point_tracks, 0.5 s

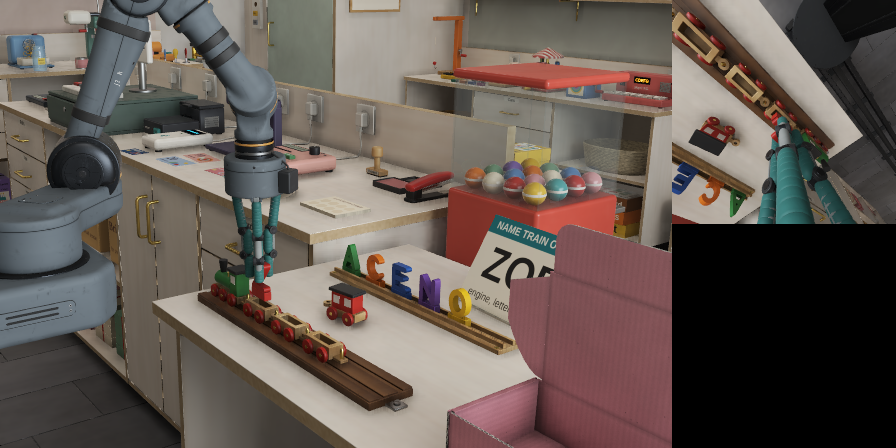R -130 79 1434, 1 96 29, -82 18 -55, 20. Base. Camera 572, 1 -96 -28
0: (255.4, 201.2, 1.398)
1: (268.2, 267.5, 1.445)
2: (247.7, 272.4, 1.423)
base: (0.000, 0.000, 0.000)

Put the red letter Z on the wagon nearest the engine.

0: (255.8, 204.3, 1.399)
1: (266.2, 270.9, 1.443)
2: (250.4, 274.8, 1.426)
